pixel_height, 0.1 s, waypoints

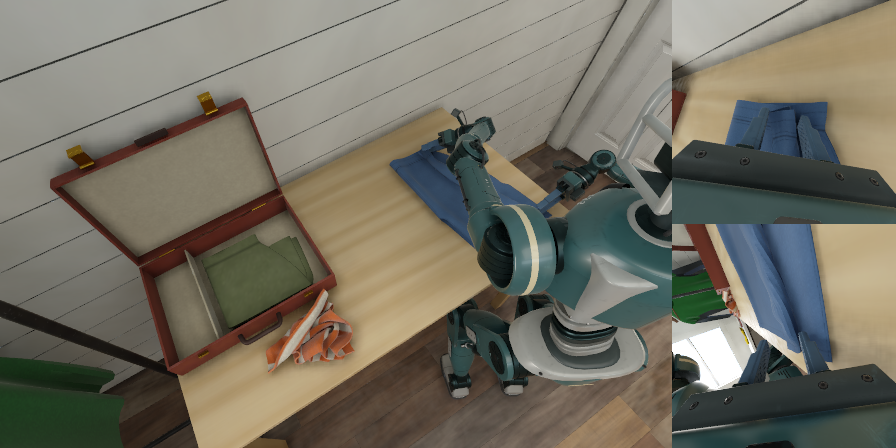R 572 961 644, -76 50 -41, 44 87 24, 42. L 257 963 934, -74 62 25, 66 64 38, 41. Base. Camera 1006, -8 84 54, 100 9 0

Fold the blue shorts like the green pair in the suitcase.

R542204053510500482501 L430146048505499487501 B500501500
